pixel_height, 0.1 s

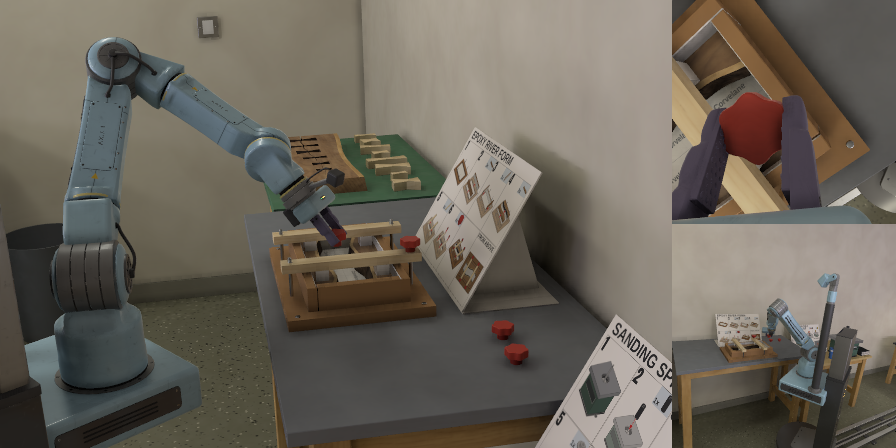R -30 529 1555, 58 79 -20, -33 0 -94, 32. Base. Camera 693, -1 31 95, 100 5 0

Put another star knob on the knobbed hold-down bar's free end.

R308233163499502500468 B500500500
